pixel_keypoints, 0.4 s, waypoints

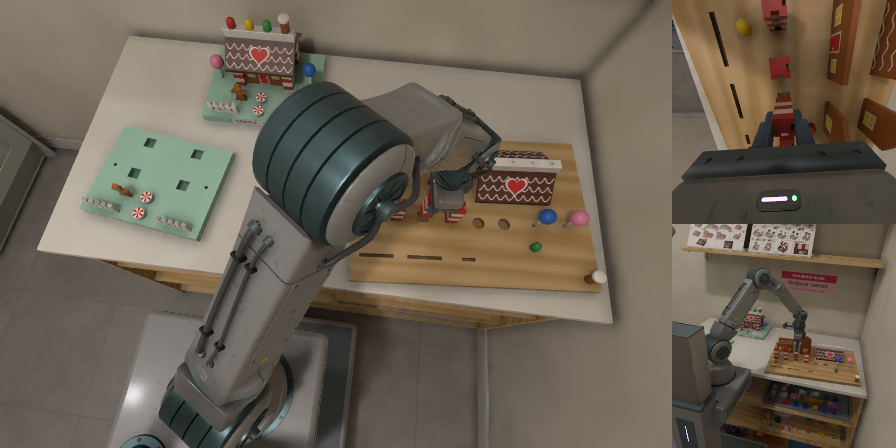R 207 -47 749, 0 34 94, 4 -94 34, 26. Base. Camera 797, 0 -34 -94

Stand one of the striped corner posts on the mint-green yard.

R593388414577443433578430422 B500500500
